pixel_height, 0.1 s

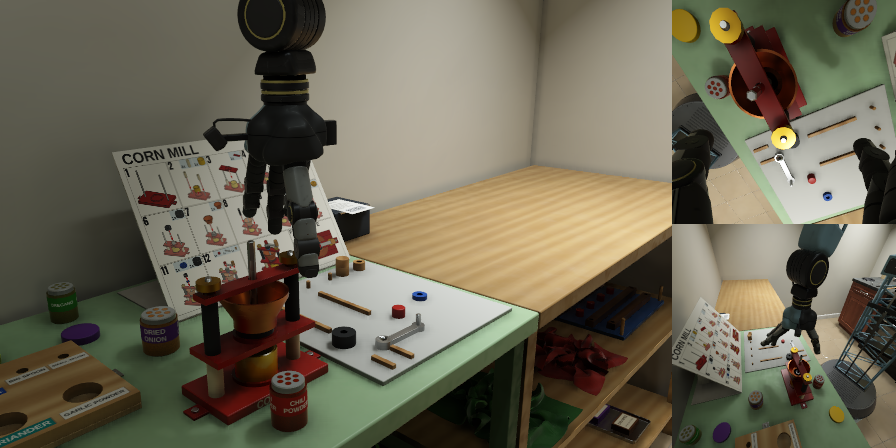R -64 242 768, 0 100 0, -31 0 95, 152, tips 0 -91 177, 30 123 159, 0 90 179, -30 118 163. Camera 431, 0 28 96, 100 1 0

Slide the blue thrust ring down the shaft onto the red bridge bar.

R293234191t500503499i500503497m500496499r500507494
